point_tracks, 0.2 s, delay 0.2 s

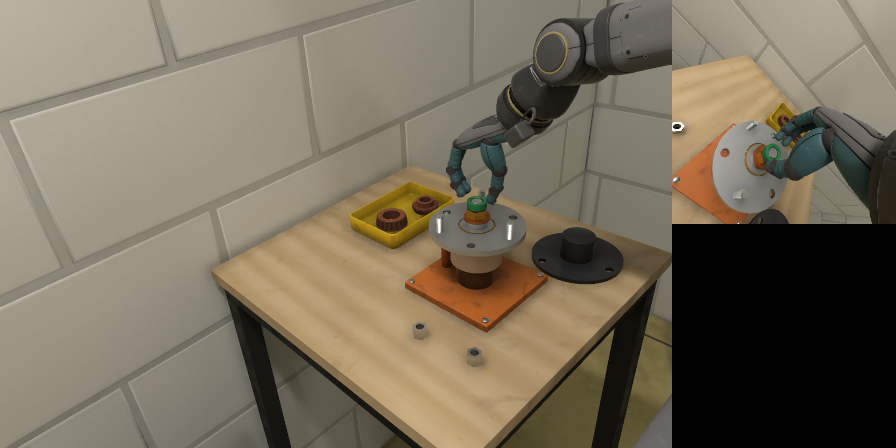R 184 -42 708, 12 85 51, -64 -33 69, 29, tips 12 19 104, 20 60 105, 6 61 105. Base. Camera 504, -12 -85 -51
0: (478.1, 101.7, 0.647)
1: (492.1, 196.1, 0.691)
2: (461.2, 185.4, 0.725)
3: (0.012, 0.019, 0.104)
4: (0.020, 0.060, 0.105)
5: (0.006, 0.061, 0.105)
base: (0.000, 0.000, 0.000)

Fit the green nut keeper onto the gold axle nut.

0: (478.3, 101.4, 0.646)
1: (489.1, 194.8, 0.694)
2: (464.4, 186.2, 0.721)
3: (0.013, 0.026, 0.104)
4: (0.020, 0.053, 0.105)
5: (0.005, 0.055, 0.105)
